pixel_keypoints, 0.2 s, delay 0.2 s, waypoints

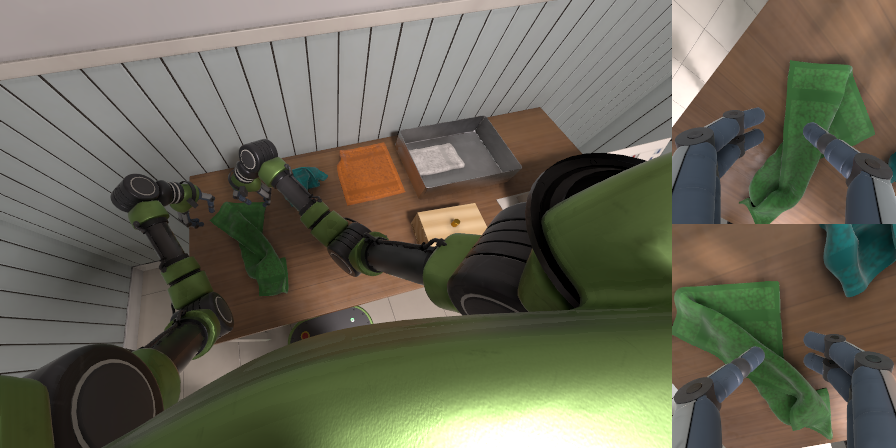R -272 -78 826, 0 43 90, 100 -4 3, 38, tips 0 -28 145, 12 27 147, -12 27 147. L -438 -28 802, -1 43 90, 58 -73 35, 38, tips 0 28 146, 12 -27 147, -12 -27 147. Base. Camera 835, 0 -43 -90

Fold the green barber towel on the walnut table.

R409433507411464506431463506t500500500i500500500m500499500 L349455508374477505364492509t500500500i500500500m500500500 B523500501
